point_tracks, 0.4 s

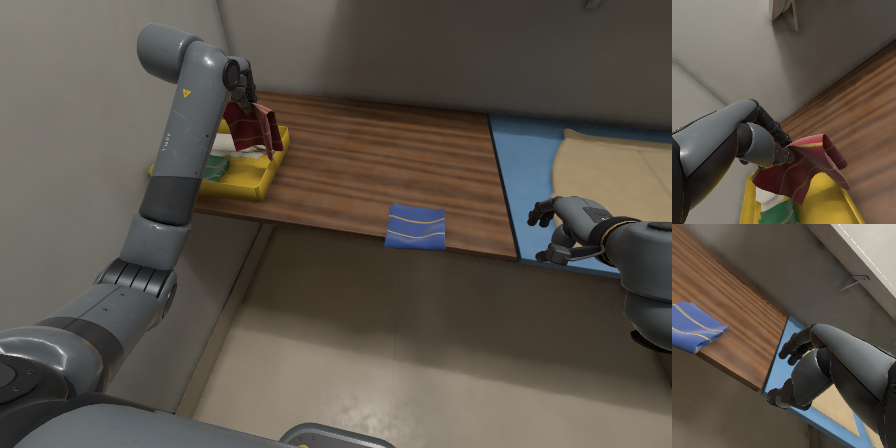R 365 24 537, 5 43 90, 19 -89 41, 50, tips 17 13 124, 27 80 125, 6 80 125, -13 40 67. L -190 -261 657, 8 40 91, -18 91 -38, 0, tips 16 -36 125, 24 -53 126, 6 -53 126, -14 -43 56. Base. Head 11 50. Camera 547, 0 -64 -77
0: (588.4, 203.8, 0.428)
1: (542.2, 255.1, 0.522)
2: (538.6, 219.1, 0.551)
3: (0.017, 0.013, 0.124)
4: (0.027, 0.080, 0.125)
5: (0.006, 0.080, 0.125)
6: (-0.013, 0.040, 0.067)
10: (225.4, 52.5, 0.547)
11: (246.6, 106.6, 0.653)
12: (249.3, 99.6, 0.661)
13: (0.016, -0.036, 0.125)
14: (0.024, -0.053, 0.126)
15: (0.006, -0.053, 0.126)
16: (-0.014, -0.043, 0.056)
base: (0.000, 0.000, 0.000)
head: (0.199, 0.881)

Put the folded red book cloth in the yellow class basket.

4: (0.026, 0.079, 0.124)
10: (216.1, 55.4, 0.571)
11: (238.3, 106.1, 0.678)
12: (240.9, 99.2, 0.685)
13: (0.019, -0.064, 0.115)
14: (0.023, -0.039, 0.121)
15: (0.006, -0.040, 0.120)
16: (-0.013, -0.043, 0.056)
